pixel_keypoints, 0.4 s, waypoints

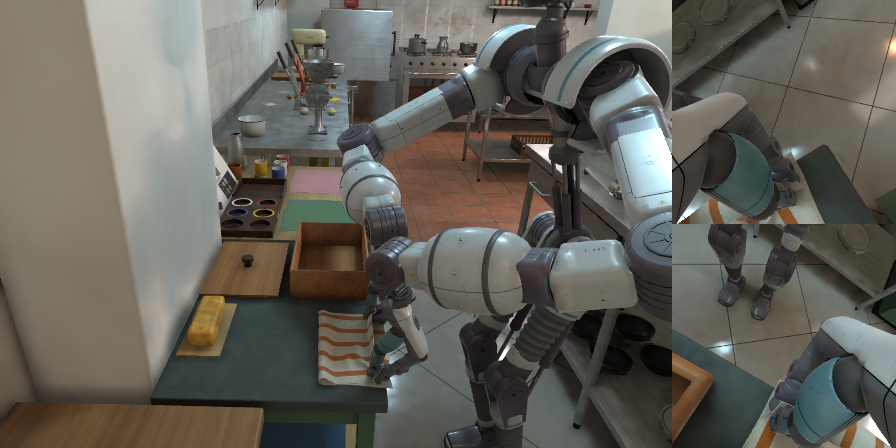R 95 220 1204, -51 77 38, 86 47 20, 0, tips 21 43 153, 29 58 153, 7 57 152. L 91 309 1015, -52 77 37, -85 -48 -21, 0, tips 20 -45 154, 31 -58 153, 6 -57 153. Camera 727, 2 -90 -43

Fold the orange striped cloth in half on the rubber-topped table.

R569580501538630501545636501t504531488i499484492m500494497 L580665500542720499553728500t506467486i497517492m501507496
